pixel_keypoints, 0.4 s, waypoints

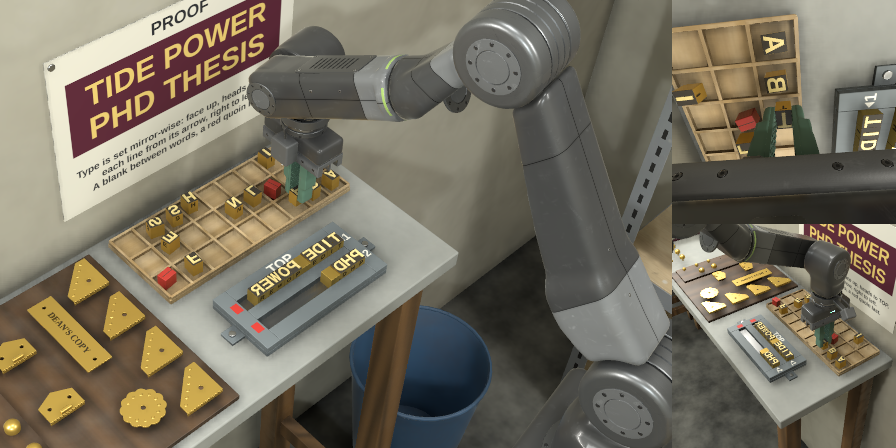R -53 -50 1589, -8 70 71, 70 55 -46, 15. Camera 1149, 8 -70 -71

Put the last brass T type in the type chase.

R467355476459446476465459479
